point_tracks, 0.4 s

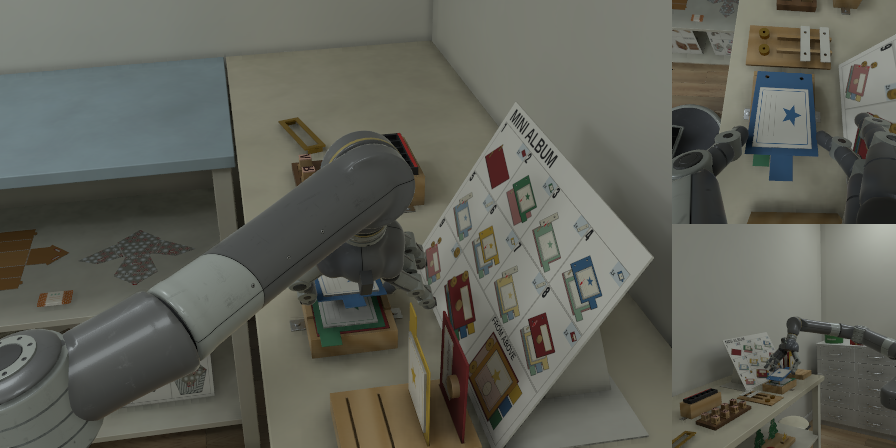R 22 87 1122, -4 48 87, 99 -11 10, 90, tips 0 -60 176, 30 99 173, 0 53 178, -30 101 174. Base. Camera 746, -3 -86 -52
0: (356.6, 246.4, 1.017)
1: (310.8, 291.7, 1.116)
2: (390.8, 282.5, 1.127)
3: (0.000, -0.060, 0.176)
4: (0.030, 0.099, 0.173)
5: (0.000, 0.053, 0.178)
6: (-0.030, 0.101, 0.174)
base: (0.000, 0.000, 0.000)

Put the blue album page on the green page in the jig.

0: (356.6, 251.9, 1.022)
1: (316.5, 295.8, 1.123)
2: (385.4, 287.8, 1.132)
3: (0.000, -0.054, 0.176)
4: (0.030, 0.100, 0.173)
5: (0.000, 0.046, 0.178)
6: (-0.030, 0.100, 0.174)
